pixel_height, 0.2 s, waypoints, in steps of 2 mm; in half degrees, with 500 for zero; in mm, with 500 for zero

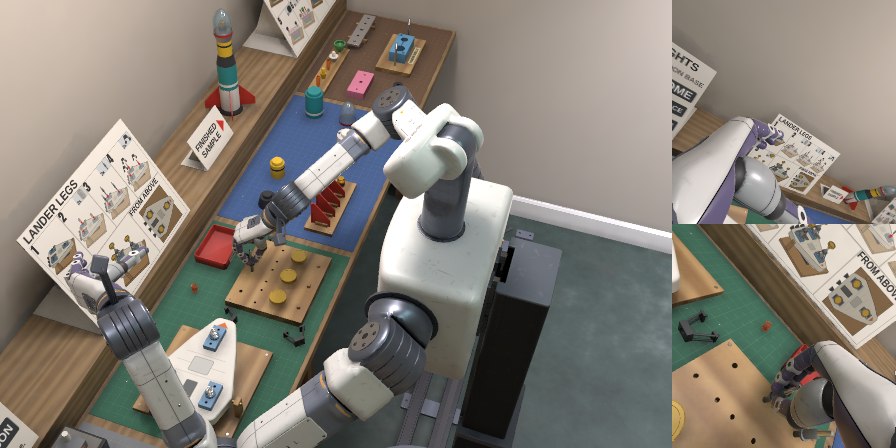R -189 1474 1290, 0 100 1, -100 0 6, 3, tips 15 38 124, 24 54 125, 6 57 125, -10 40 63, -21 39 57. L -369 1006 882, 13 26 96, 96 -26 -6, 96, tips 15 12 123, 21 -106 124, 4 -106 125, -13 -107 122, -28 -104 102. Camera 2364, 1 72 69, 100 -1 0

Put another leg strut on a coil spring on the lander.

R250247464499500500497t501507498i499495499m500495498r500500495l500500496 L109255679
